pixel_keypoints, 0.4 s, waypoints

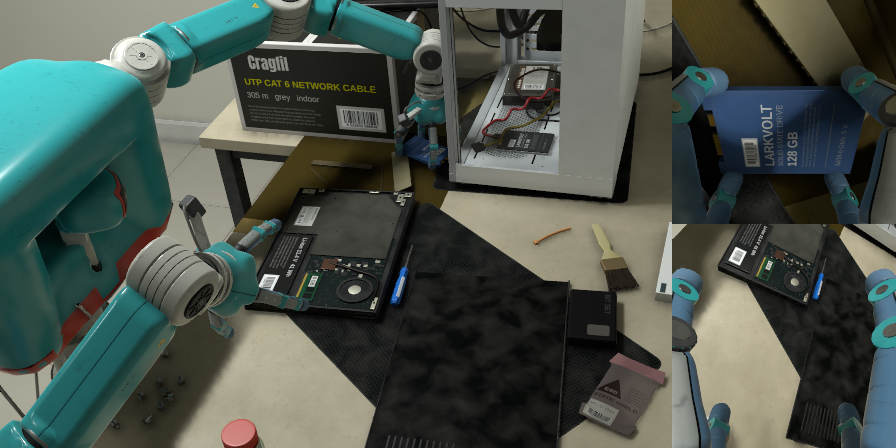R -106 68 1035, 26 6 96, 88 41 -26, 126, tips 0 -73 123, 72 0 123, 0 72 123, -72 0 123. L 184 -153 1703, 2 80 60, -99 8 -8, 98, tips 0 56 124, 55 0 123, 0 -56 123, -55 0 124. Camera 936, -14 -79 -59

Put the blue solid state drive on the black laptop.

R375582500365544500465618500 L591295494564377494614371493t500490501i481500500m500519500r518500500
